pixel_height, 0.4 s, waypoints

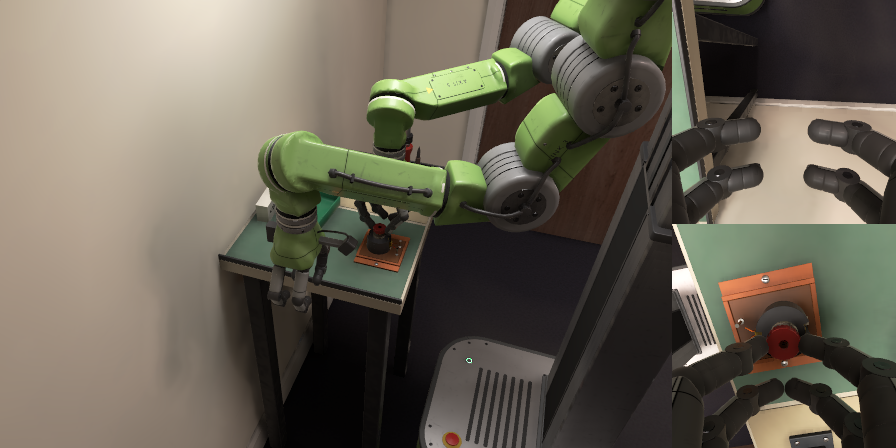R 93 697 845, 0 100 0, -87 0 49, 20, tips 18 -18 147, 18 18 146, -18 8 143, -18 -8 143. L -59 661 618, 0 100 0, -31 0 -95, 31, tips 18 23 131, 18 -23 131, -18 -22 130, -18 23 130. Base. Camera 761, 0 64 77, 100 0 0

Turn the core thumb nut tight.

R388224063500607500486t500505498i500493498m500503501r500496502 L300291100500500500499t500500500i500499500m500500500r500500500 B500500500
